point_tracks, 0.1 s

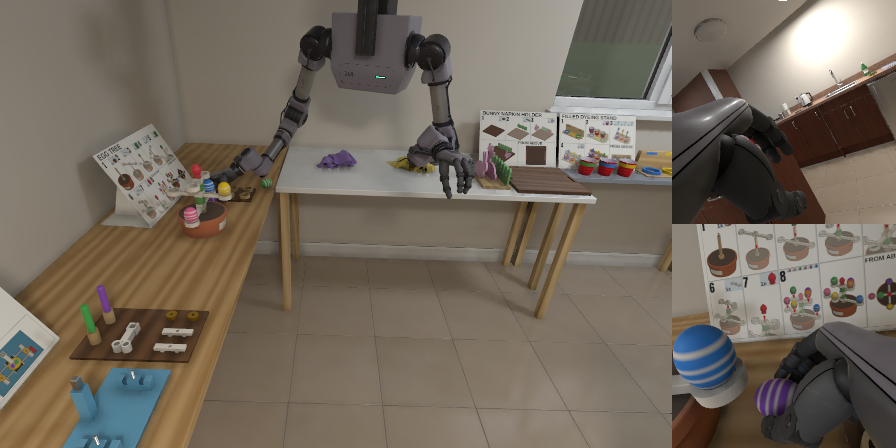R -492 -106 1574, -20 94 -26, -97 -15 20, 37, tips 15 18 125, 23 70 125, 5 70 125, -12 41 57, -27 39 52. L 331 -91 1097, 4 98 -18, -34 19 92, 41, tips 15 -19 124, 23 -75 126, 5 -74 125, -11 -40 66, -27 -38 59. Base. Camera 733, 4 -87 -48
0: (219.6, 168.8, 1.605)
1: (217.7, 197.3, 1.568)
2: (204.8, 195.3, 1.580)
3: (0.015, 0.018, 0.125)
4: (0.023, 0.070, 0.125)
5: (0.005, 0.070, 0.125)
6: (-0.012, 0.041, 0.057)
7: (-0.027, 0.039, 0.052)
10: (450.3, 149.1, 1.119)
11: (447.8, 193.0, 1.125)
12: (461.4, 187.3, 1.069)
13: (0.015, -0.019, 0.124)
14: (0.023, -0.075, 0.126)
15: (0.005, -0.074, 0.125)
16: (-0.011, -0.040, 0.066)
17: (-0.027, -0.038, 0.059)
base: (0.000, 0.000, 0.000)

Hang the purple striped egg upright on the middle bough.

0: (219.3, 160.2, 1.602)
1: (216.0, 188.6, 1.569)
2: (206.4, 187.1, 1.577)
3: (0.016, 0.035, 0.121)
4: (0.022, 0.063, 0.124)
5: (0.005, 0.062, 0.123)
6: (-0.012, 0.042, 0.056)
7: (-0.027, 0.039, 0.051)
10: (450.2, 149.1, 1.119)
11: (447.6, 193.0, 1.125)
12: (461.2, 187.3, 1.070)
14: (0.023, -0.076, 0.126)
15: (0.005, -0.075, 0.125)
16: (-0.012, -0.040, 0.066)
